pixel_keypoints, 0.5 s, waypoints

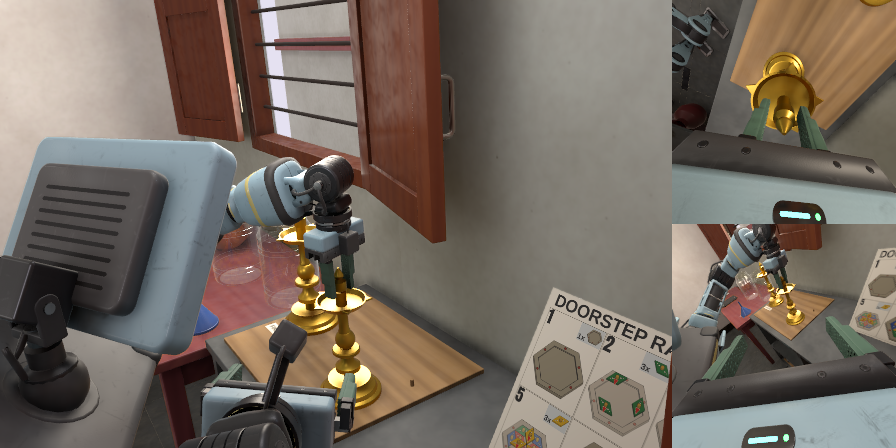R -47 165 616, 11 -7 99, 99 6 -11, 110. L 6 116 1092, 9 94 34, 68 -31 67, 39. Base. Camera 718, -9 -94 -34

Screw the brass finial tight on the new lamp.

R428804500 L497502500508587493497597507 B500500500
